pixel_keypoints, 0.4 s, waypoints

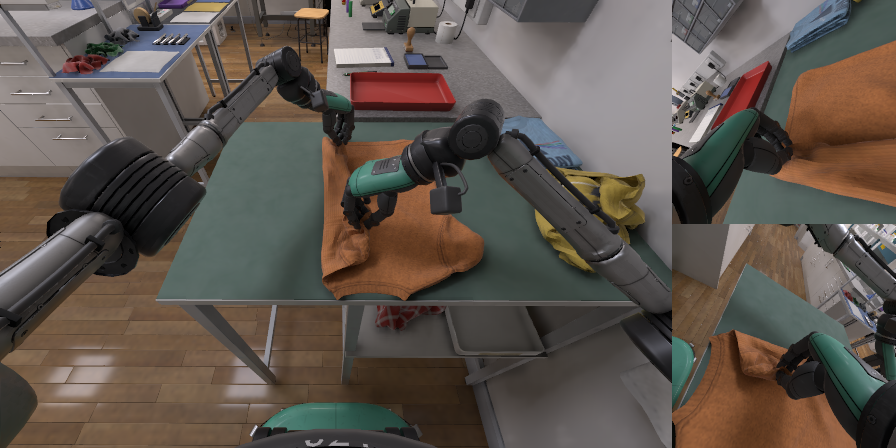R 51 -2 467, -2 63 78, -95 -26 18, 0, tips 16 43 122, 20 59 125, 4 56 124, -12 54 122, -28 55 109. L 9 -202 653, 8 59 81, -82 49 -28, 0, tips 17 -44 122, 21 -57 125, 4 -54 123, -12 -51 122, -28 -54 109. Base. Head 0 45. Camera 1314, 0 -63 -78

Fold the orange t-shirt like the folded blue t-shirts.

R542424521t501514494i500489496m500497499r500500500 L500305507500379506507374506t501486494i499513495m500502499r500500500l500499500 B500500500 E500500
